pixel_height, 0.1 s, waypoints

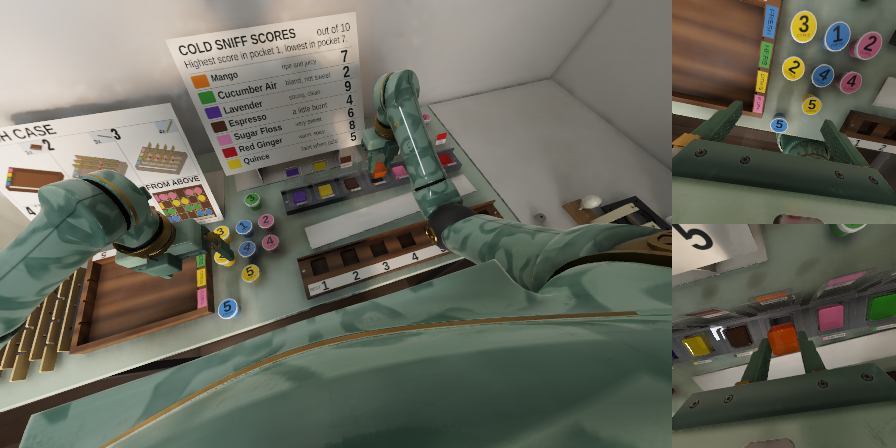R 124 489 444, 0 100 0, 95 0 31, 37. L -274 431 138, 0 100 0, 95 0 30, 110. Base. Camera 573, 0 89 46, 100 0 0

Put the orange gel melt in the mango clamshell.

R378165085500500500496 L198262142500500500500 B500500500
